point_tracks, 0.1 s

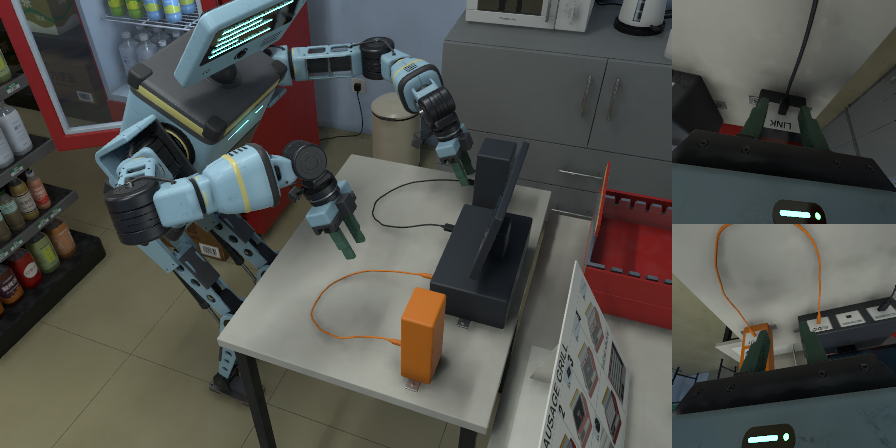R 36 42 1214, 46 78 43, 39 -61 69, 42. L 335 -124 1547, 44 79 43, 41 -61 68, 42. Base. Camera 979, -6 -77 -64
0: (325.0, 196.6, 1.162)
1: (347.1, 254.0, 1.192)
2: (358.5, 234.5, 1.235)
10: (448.8, 134.8, 1.495)
11: (468.7, 167.9, 1.568)
12: (462.4, 181.3, 1.526)
base: (0.000, 0.000, 0.000)

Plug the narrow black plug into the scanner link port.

0: (324.8, 196.5, 1.162)
1: (347.0, 253.9, 1.192)
2: (358.4, 234.4, 1.235)
10: (439.1, 124.1, 1.487)
11: (459.5, 157.9, 1.560)
12: (453.0, 171.0, 1.518)
